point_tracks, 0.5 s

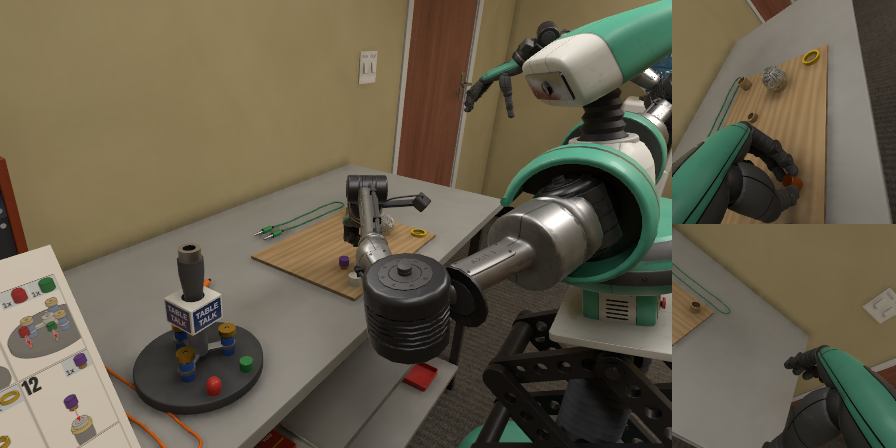R 413 -306 1233, -4 92 40, -82 -26 51, 96, tips 15 -12 123, 21 106 124, 4 106 125, -13 107 122, -28 104 102. L 67 77 973, -3 92 40, -5 40 -92, 8, tips 15 -32 124, 24 -55 125, 6 -57 125, -10 -40 62, -21 -39 56. Base. Camera 496, 4 -92 -40
0: (496.3, 62.5, 1.185)
1: (509.9, 112.5, 1.203)
2: (467.3, 106.7, 1.262)
3: (0.015, -0.012, 0.123)
4: (0.021, 0.106, 0.124)
5: (0.004, 0.106, 0.125)
6: (-0.013, 0.107, 0.122)
7: (-0.028, 0.104, 0.102)
10: (370.3, 206.5, 0.925)
11: (366.7, 262.2, 0.960)
12: (366.5, 255.9, 0.986)
13: (0.015, -0.032, 0.124)
14: (0.024, -0.055, 0.125)
15: (0.006, -0.057, 0.125)
16: (-0.010, -0.040, 0.062)
17: (-0.021, -0.039, 0.056)
base: (0.000, 0.000, 0.000)

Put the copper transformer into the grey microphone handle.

10: (352.8, 189.4, 0.867)
11: (350.2, 248.3, 0.906)
12: (349.3, 243.8, 0.924)
13: (0.016, -0.038, 0.122)
14: (0.023, -0.050, 0.124)
15: (0.006, -0.054, 0.124)
16: (-0.010, -0.041, 0.059)
17: (-0.021, -0.040, 0.054)
